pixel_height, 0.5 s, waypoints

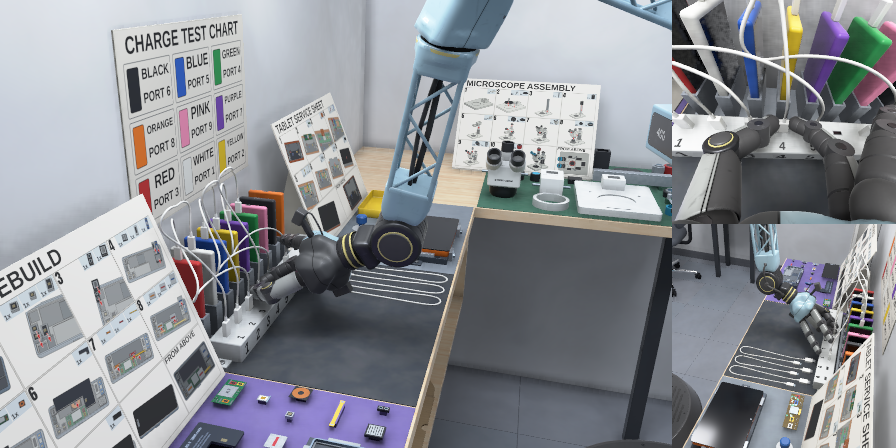R -123 513 1030, -82 49 31, 31 -7 95, 10, tips 0 -18 175, 30 122 160, 0 16 178, -30 126 155. Base. Camera 574, 0 36 93, 100 -1 0

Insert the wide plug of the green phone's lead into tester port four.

R263284061500500499509t500499500i500505495m500506501r500500500 B500500500
